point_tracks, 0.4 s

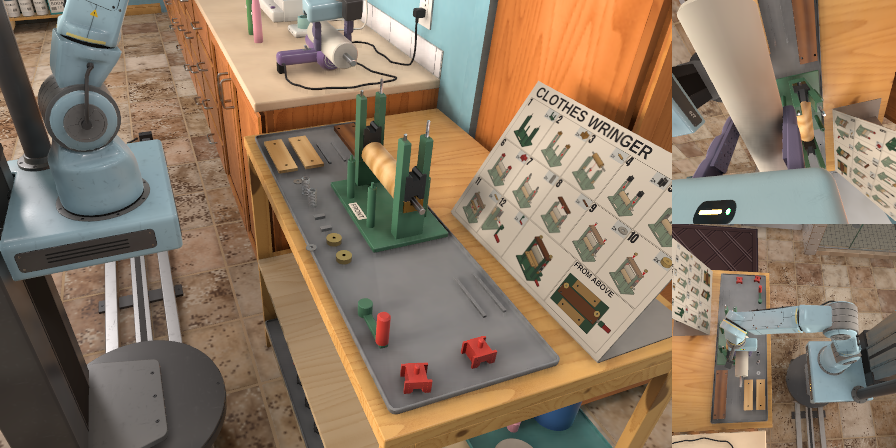R 17 -356 1054, -2 66 75, 94 -24 23, 49. Base. Camera 644, 1 -81 -58
0: (345.8, -24.7, 0.964)
1: (326.8, 40.8, 1.046)
2: (360.6, 35.0, 1.062)
base: (0.000, 0.000, 0.000)

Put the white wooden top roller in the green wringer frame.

0: (368.0, -7.7, 0.894)
1: (354.6, 61.1, 0.981)
2: (386.0, 52.0, 0.991)
